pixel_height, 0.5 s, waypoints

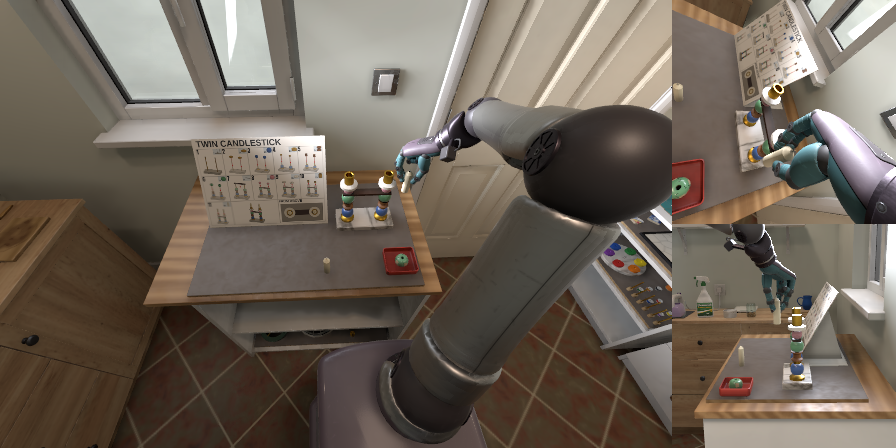R 201 487 547, 0 100 0, -82 0 57, 13, tips 14 33 124, 24 60 125, 6 61 124, -10 43 56, -22 42 51. Base. Head -4 52. Camera 753, 0 78 62, 100 0 0

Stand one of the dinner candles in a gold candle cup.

R392156296500495501488t501509498i499495498m500496498r500500500l500500500 B500500500
